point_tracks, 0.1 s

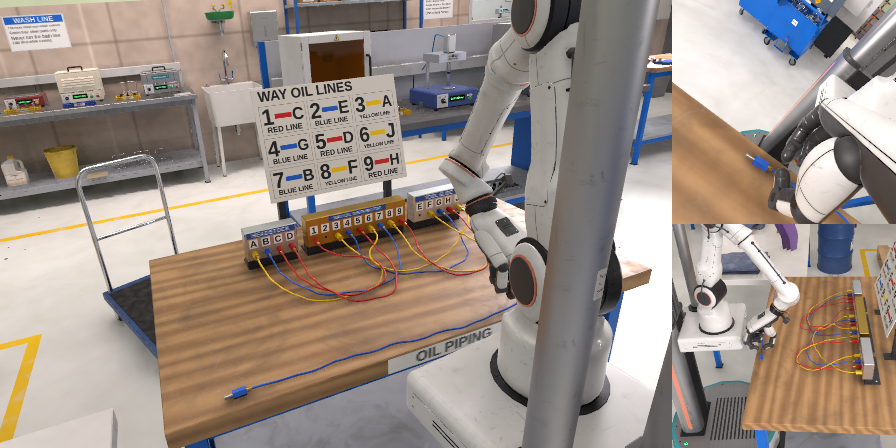R 375 153 985, 11 90 43, 47 33 -82, 2, tips 24 50 154, 26 84 157, 9 62 105, -14 57 94, -30 55 85. Base. Camera 590, -6 -91 -41
0: (517.0, 245.9, 0.934)
1: (509.5, 293.7, 0.994)
2: (517.7, 298.5, 0.976)
3: (0.024, 0.050, 0.154)
4: (0.026, 0.084, 0.157)
5: (0.009, 0.062, 0.105)
6: (-0.014, 0.057, 0.094)
7: (-0.030, 0.055, 0.085)
base: (0.000, 0.000, 0.000)

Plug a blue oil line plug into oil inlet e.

0: (517.4, 247.0, 0.937)
1: (509.9, 294.6, 0.997)
2: (518.1, 299.4, 0.979)
3: (0.024, 0.049, 0.155)
4: (0.025, 0.085, 0.157)
5: (0.009, 0.061, 0.105)
6: (-0.014, 0.057, 0.093)
